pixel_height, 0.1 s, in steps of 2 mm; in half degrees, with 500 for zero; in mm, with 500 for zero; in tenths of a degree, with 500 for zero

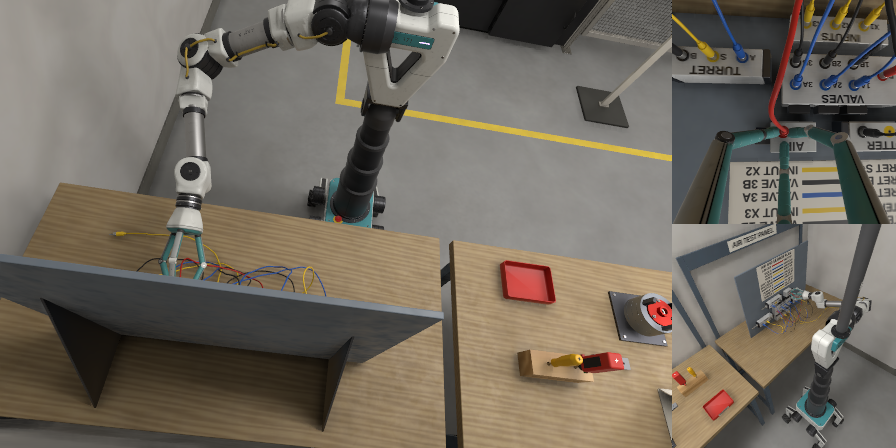R -260 912 245, -4 28 -96, 86 -48 -17, 13, tips 0 -13 201, 9 6 199, -13 8 200. Base. Camera 1964, 12 89 44, 99 -13 0

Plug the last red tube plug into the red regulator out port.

R176289523500500500501t500499500i501500500m500500500
